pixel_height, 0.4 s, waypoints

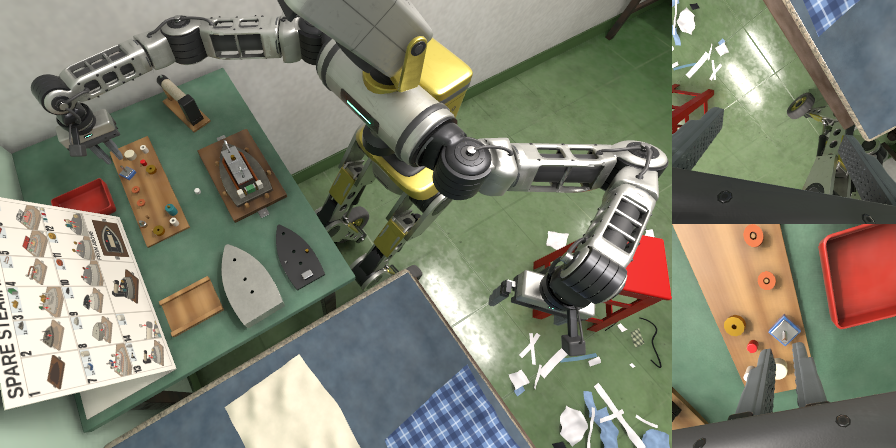R -569 772 558, 1 100 0, -88 1 -48, 18. L 347 716 162, 0 100 0, -95 0 30, 110. Base. Camera 863, -1 90 43, 100 1 0

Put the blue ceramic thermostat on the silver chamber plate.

R123168035500500501500 L525308147
